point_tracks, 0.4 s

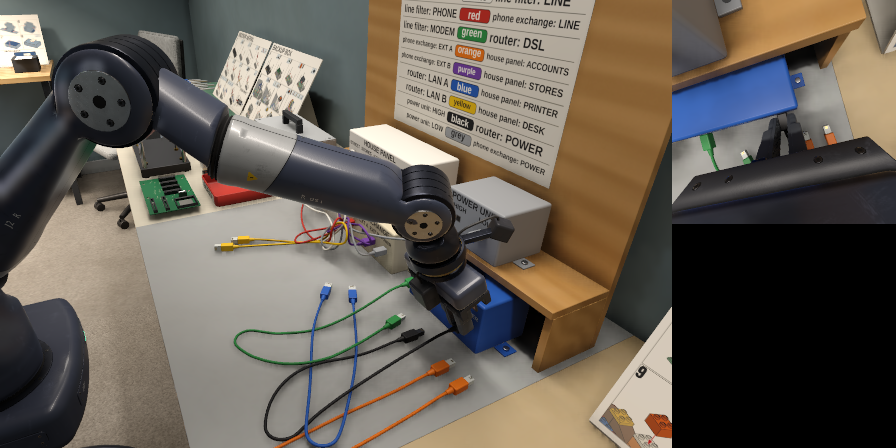R 176 137 656, 35 72 60, 45 43 -78, 13. Base. Camera 486, 1 -88 -48
0: (440.2, 263.2, 0.584)
1: (451.1, 312.7, 0.668)
2: (466.3, 326.4, 0.643)
base: (0.000, 0.000, 0.000)

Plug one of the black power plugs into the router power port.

0: (440.2, 264.0, 0.584)
1: (455.9, 314.8, 0.664)
2: (465.2, 323.1, 0.648)
